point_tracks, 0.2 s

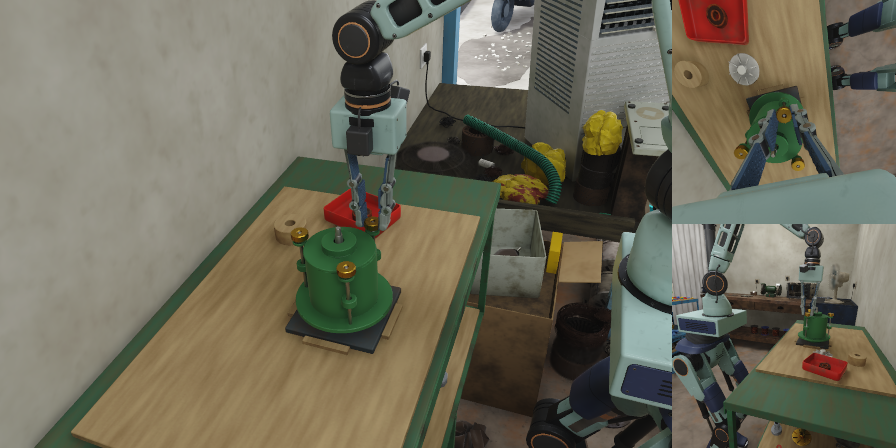R 57 -16 902, 7 82 57, 93 15 -33, 24. Base. Camera 683, -7 -82 -57
0: (368.7, 143.5, 0.834)
1: (358.3, 210.6, 0.910)
2: (385.2, 214.7, 0.895)
base: (0.000, 0.000, 0.000)

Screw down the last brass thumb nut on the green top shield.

0: (369.2, 144.7, 0.833)
1: (364.9, 209.7, 0.912)
2: (379.4, 218.1, 0.890)
